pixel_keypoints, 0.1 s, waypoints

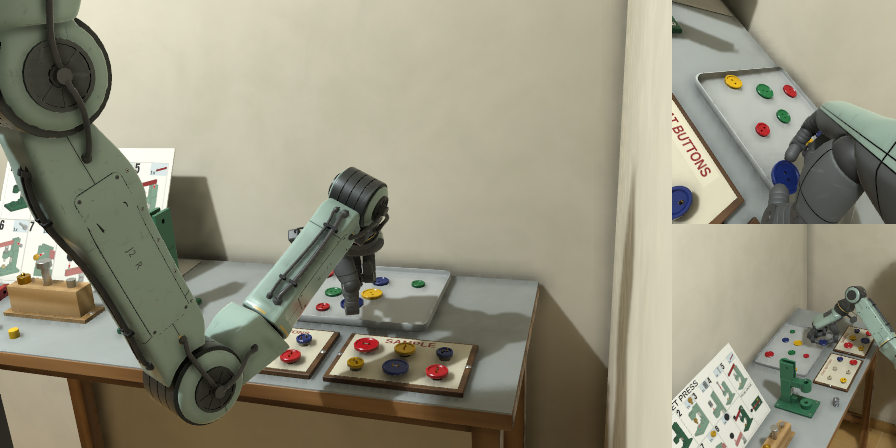R 25 139 1248, 8 94 33, -5 -32 94, 19, tips 23 29 129, 23 82 131, 8 54 77, -13 50 68. Base. Camera 568, -7 -95 -32

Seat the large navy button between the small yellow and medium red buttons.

R494529489500632494499623483t500505498i501493497m500501499r500501499 B500500500
